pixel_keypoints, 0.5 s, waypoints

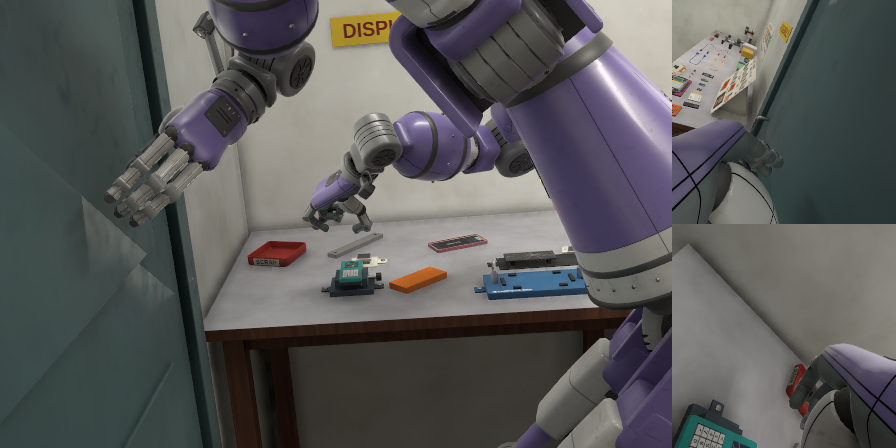R 11 15 1471, 24 73 64, -92 -3 38, 29, tips 16 17 107, 16 77 108, 6 44 74, -10 40 66. L -220 -46 867, -78 61 15, -9 -34 94, 96, tips 15 12 123, 21 -106 124, 4 -106 125, -13 -107 122. Base. Camera 545, -9 -95 -29

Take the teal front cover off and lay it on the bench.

R506492491528559503498562494t500500500i500500500m500500500r500500499 L378328500 B500500500
